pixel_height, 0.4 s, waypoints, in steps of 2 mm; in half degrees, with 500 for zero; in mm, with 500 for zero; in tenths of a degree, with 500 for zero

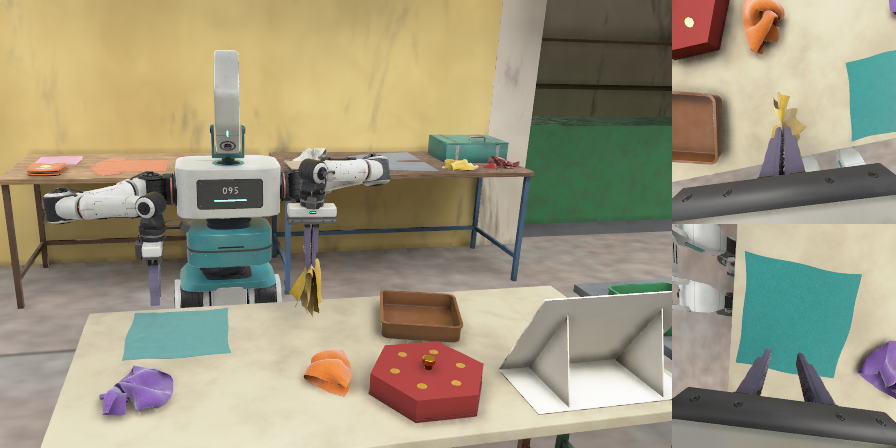R -466 703 1520, 0 100 0, 22 0 -98, 46. L -50 610 1573, -1 100 0, -99 -1 -15, 3. Base. Camera 1606, 1 30 95, 100 -4 0

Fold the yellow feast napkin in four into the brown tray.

R155296451 L331259501500507500503
